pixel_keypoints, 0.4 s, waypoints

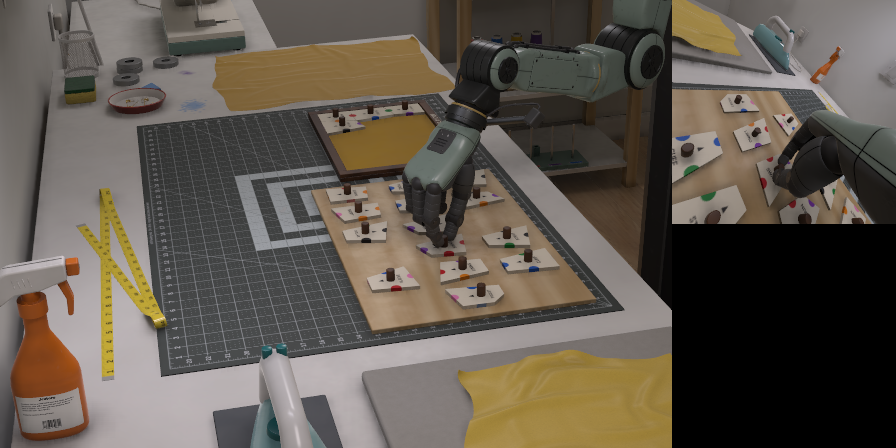R 163 14 1697, 4 90 44, -74 32 -59, 0, tips 19 44 148, 21 71 150, 8 52 81, -13 50 72. Base. Camera 795, -5 -90 -44

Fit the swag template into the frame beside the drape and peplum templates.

R605389498t502508498i501492498m500501496r500501496 B500500500
